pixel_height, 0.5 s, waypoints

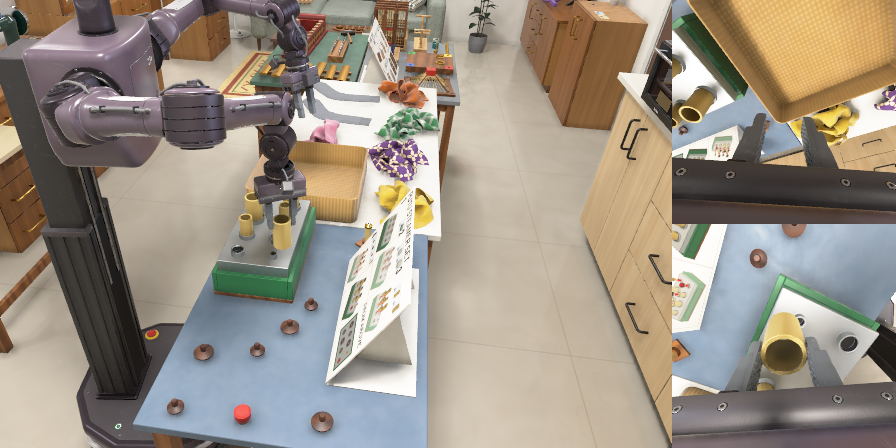R -108 726 1025, 0 100 0, -93 0 -37, 44. L -67 631 1450, 20 96 -17, 65 0 76, 36. Base. Camera 937, 2 58 81, 100 -3 0

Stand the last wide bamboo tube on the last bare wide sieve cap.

R277206206501500500491 L306111306501500501500
